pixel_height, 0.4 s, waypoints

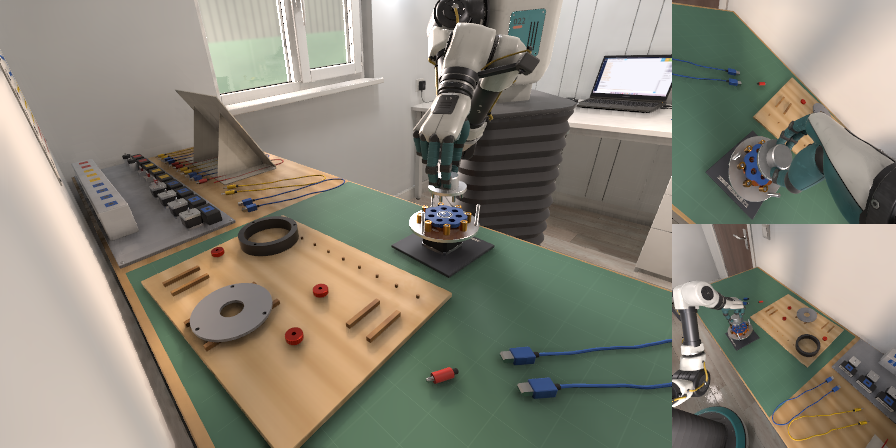R 177 236 573, 3 100 0, -62 1 -79, 31, tips 15 22 124, 24 68 125, 6 68 125, -10 43 56, -22 42 51. Base. Camera 387, -4 48 88, 100 9 0

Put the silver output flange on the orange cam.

R446181141500500501485t501513497i499493498m500494498r500500500l500500500 B500500500
